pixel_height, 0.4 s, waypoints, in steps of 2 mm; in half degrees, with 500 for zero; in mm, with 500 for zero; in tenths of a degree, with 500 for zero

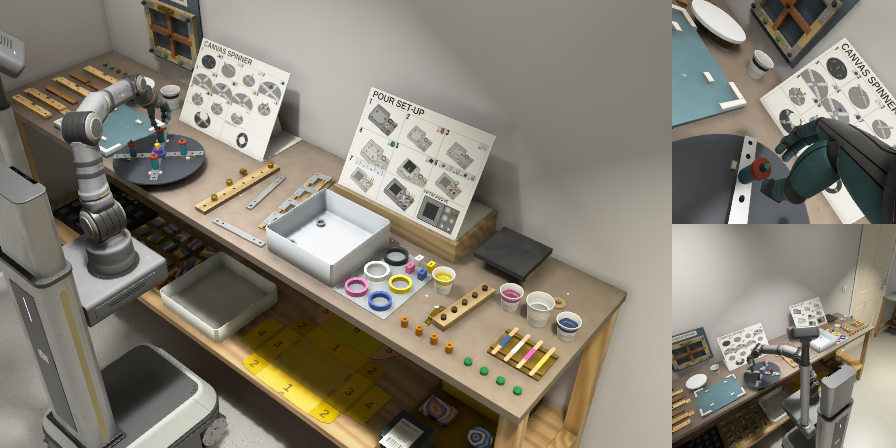R -576 1275 2198, -1 100 0, 45 0 89, 33, tips 12 17 104, 20 62 105, 6 61 105. Base. Camera 2248, 0 61 79, 100 1 0

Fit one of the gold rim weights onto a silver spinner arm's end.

R177126495500503500499t500501500i500499500m500500500 B500500500
